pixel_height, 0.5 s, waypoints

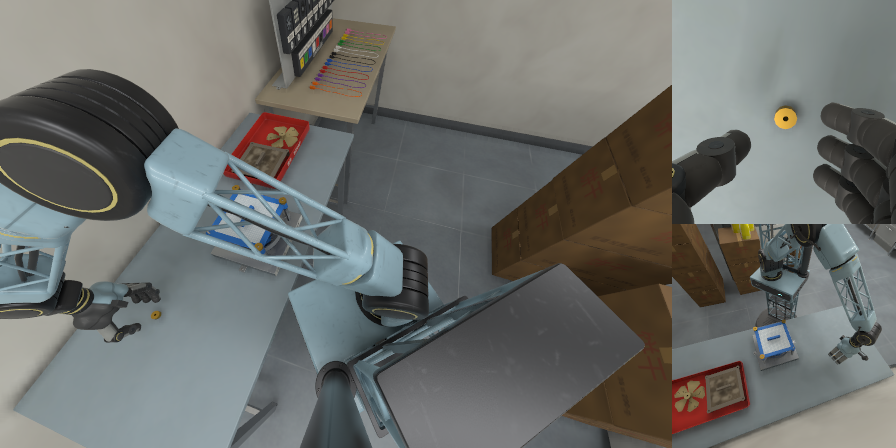R -595 722 99, 1 100 0, -3 0 100, 57, tips 0 -41 176, 30 39 178, 0 40 178, -30 39 178. Camera 805, 0 87 49, 100 0 0

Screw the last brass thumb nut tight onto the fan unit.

R147313047499497501501t500500500i500500500m500500500r500500500
